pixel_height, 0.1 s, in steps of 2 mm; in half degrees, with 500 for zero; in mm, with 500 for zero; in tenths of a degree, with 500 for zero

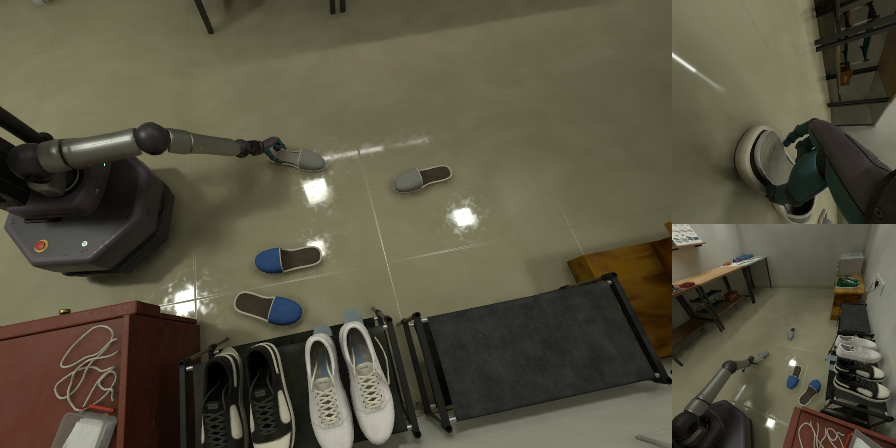R -297 1274 851, 56 82 -13, 24 -1 97, 43, tips 14 7 124, 15 85 126, 6 45 63, -10 43 56, -22 42 51. Base. Camera 1308, -3 93 36, 100 3 0

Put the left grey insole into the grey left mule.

R281153016500500500505t502496500i500504500m500498508r500498506l501498504 B500500500
